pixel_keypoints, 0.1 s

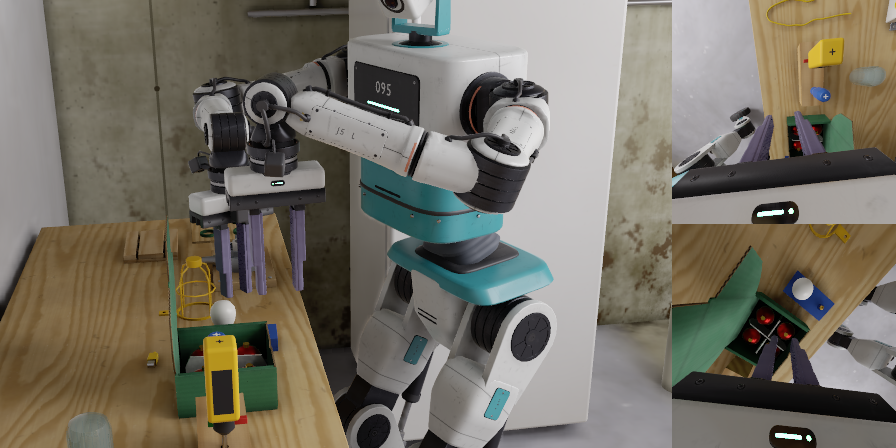R -165 104 1469, 2 96 29, 81 -19 55, 25. L -79 81 1241, 2 94 34, -97 10 -22, 40. Base. Camera 744, -1 -94 -33

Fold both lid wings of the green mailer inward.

R380436505368547499402538501 L392453509375578508417572507 B500500500
